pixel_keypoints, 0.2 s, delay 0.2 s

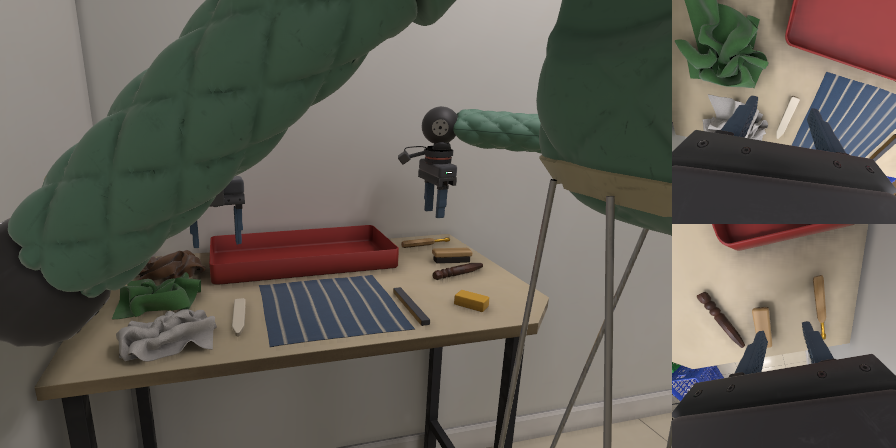R 247 -36 1180, 0 95 32, -28 -31 91, 50. L -235 30 930, 0 96 28, 96 -8 27, 70. Base. Camera 417, 0 -96 -28

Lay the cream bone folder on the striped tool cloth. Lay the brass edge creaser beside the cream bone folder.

R590420552592493554580481551 L389462436412554434374558444 B500500500
